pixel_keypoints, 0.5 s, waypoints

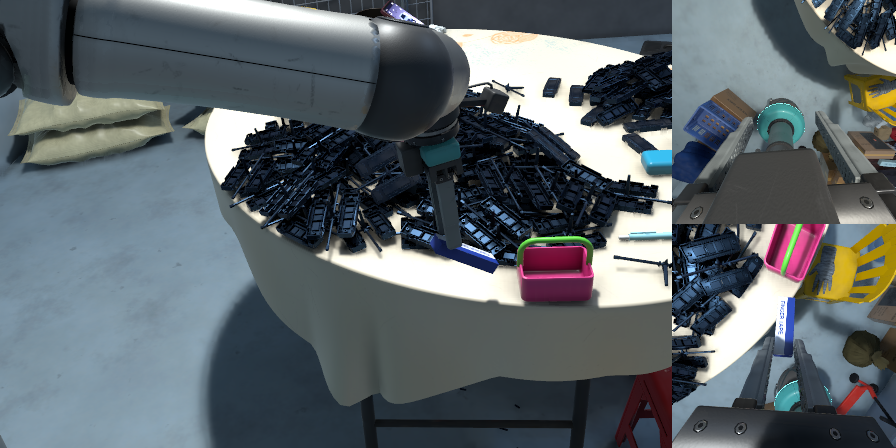R 139 9 921, 22 82 53, 19 50 -84, 25. L -303 -174 909, 10 84 54, 99 -3 -14, 80. Camera 1379, -10 -83 -54

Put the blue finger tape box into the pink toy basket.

R616388475619504477633528483 L223143500
